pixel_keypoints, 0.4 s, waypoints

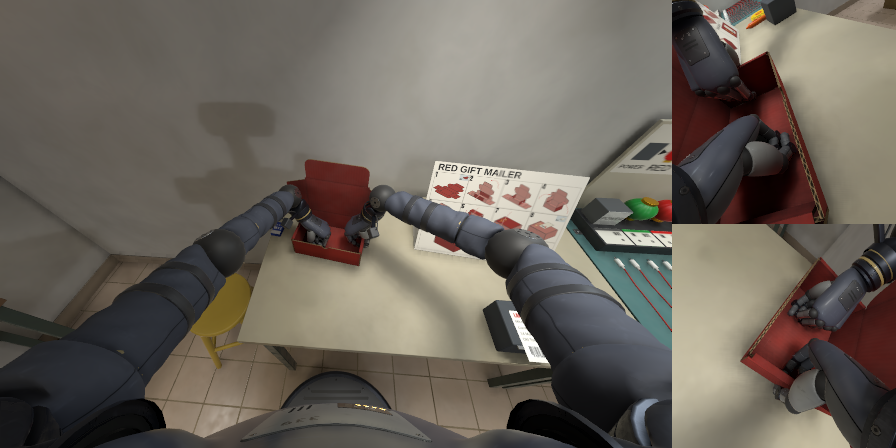R 88 73 775, 31 66 69, -92 3 38, 1, tips 16 34 123, 17 56 122, 7 45 63, -10 44 55, -22 42 51. L -67 92 802, -13 78 61, -99 -16 0, 0, tips 34 -66 99, 21 -42 64, 5 -40 64, -10 -37 59, -22 -37 55. Base. Head 0 50. Camera 1442, 0 -65 -76

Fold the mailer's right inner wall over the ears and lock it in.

R514495505528529502519529507t500498500i500502500m500500500r500500501l500499501 L483505521477541519482542520t496520518i500500500m500500500r500500500l501500500 B500500500 E500500
